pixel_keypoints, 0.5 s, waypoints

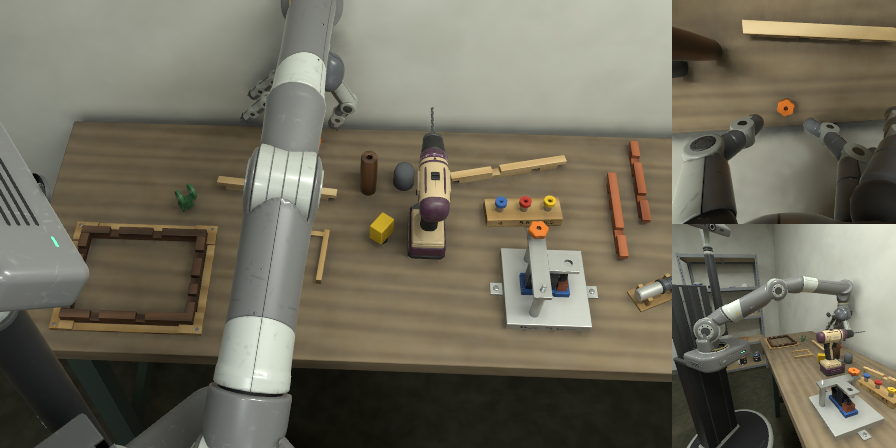R -42 -205 1598, -1 58 82, -99 -14 8, 53, tips 0 -39 176, 30 124 157, 0 37 178, -30 124 157. Base. Camera 1282, -1 -57 -82

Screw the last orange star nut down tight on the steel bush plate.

R475284513495354512456346512t500499500i500500500m500501500r500500500
